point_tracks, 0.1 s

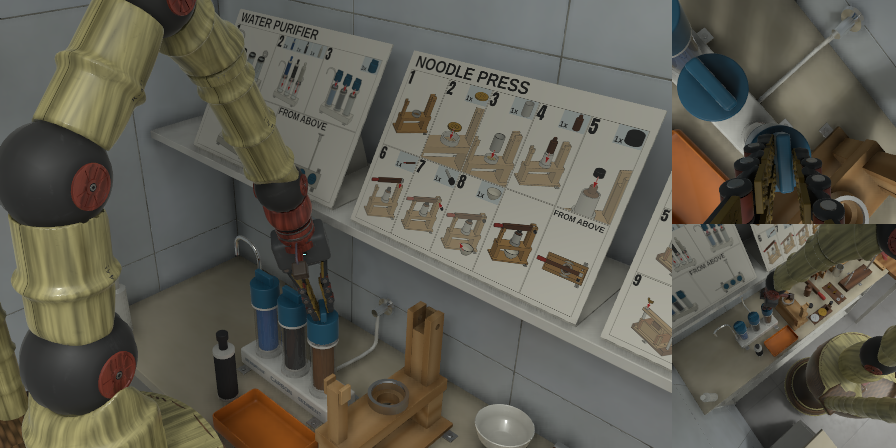R -28 146 1284, 22 74 64, 97 -24 -4, 15. Camera 992, -1 -88 -48
0: (303.9, 256.2, 1.207)
1: (310.7, 305.0, 1.284)
2: (328.9, 300.5, 1.283)

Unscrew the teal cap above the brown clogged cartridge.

0: (303.9, 255.9, 1.207)
1: (313.0, 307.4, 1.278)
2: (327.0, 297.7, 1.289)
